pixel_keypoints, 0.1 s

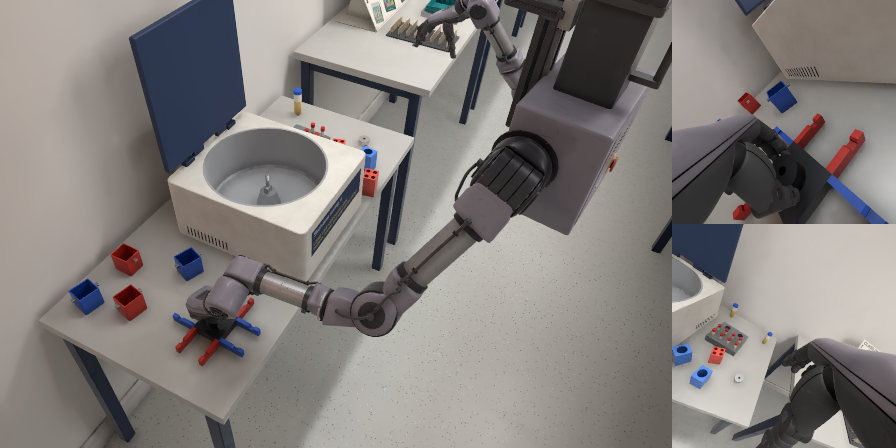R 296 -522 1628, -4 70 71, -80 -44 40, 96, tips 15 -12 123, 26 105 124, 5 106 125, -16 106 122, -40 102 103. L -299 232 1354, -3 70 71, 69 53 -49, 33, tips 13 -21 124, 23 -70 125, 5 -70 125, -11 -40 60, -27 -38 55. Base. Camera 1183, 4 -70 -71

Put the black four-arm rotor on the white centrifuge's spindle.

R605178500615246500581228500t500500500r500500500 L369576477380631481371616476t507454479i498526491m500524490r500499497l500500498 B500500500
